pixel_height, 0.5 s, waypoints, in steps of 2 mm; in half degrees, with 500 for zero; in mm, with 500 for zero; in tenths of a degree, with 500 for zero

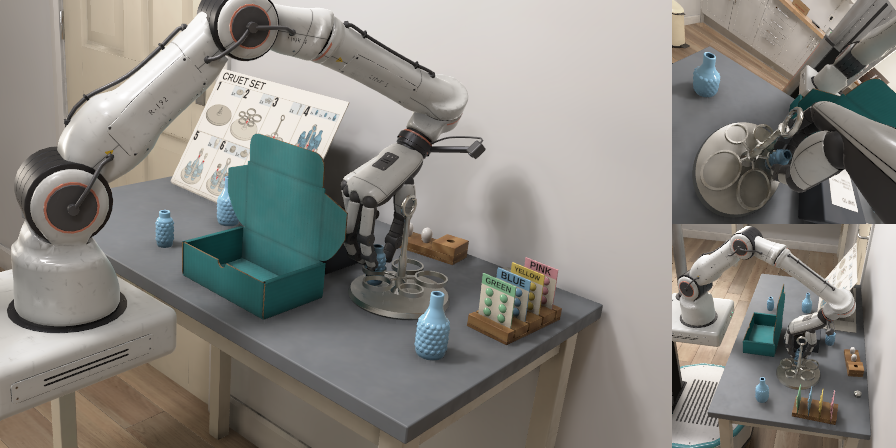R 113 523 1279, 0 100 0, -80 1 -60, 23, tips 21 43 177, 34 87 178, 9 87 178, -15 61 80, -31 59 73. Base. Camera 1388, 3 35 94, 100 -8 0

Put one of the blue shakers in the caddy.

R375239446500493499515t500491500i500510500m500510500r500498504l500499504 B500500500
